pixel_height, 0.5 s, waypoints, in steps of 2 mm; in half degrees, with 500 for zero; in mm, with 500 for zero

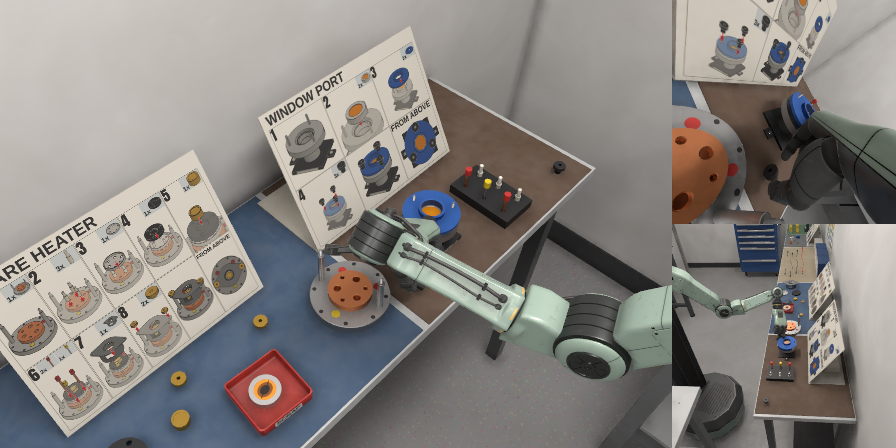R 146 973 709, 26 96 -10, 38 0 93, 22, tips 20 27 149, 20 85 150, 8 53 90, -13 49 80. Camera 1899, 0 76 65, 100 0 0

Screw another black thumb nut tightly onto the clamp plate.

R413279450500500500501t500499500i500501500m500500500r500499500
